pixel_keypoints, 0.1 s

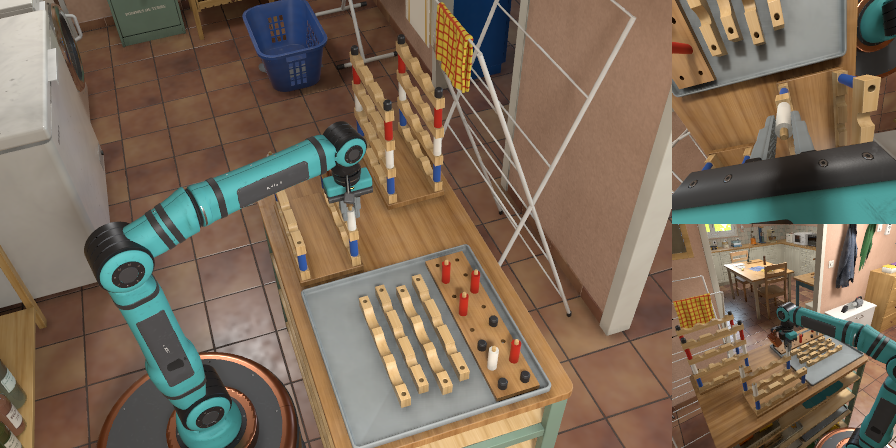R 37 -26 1787, 9 70 71, -96 26 -14, 21. Base. Camera 2300, -8 -70 -71

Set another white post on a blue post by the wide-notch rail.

R510427498524476499502485497 B500500500
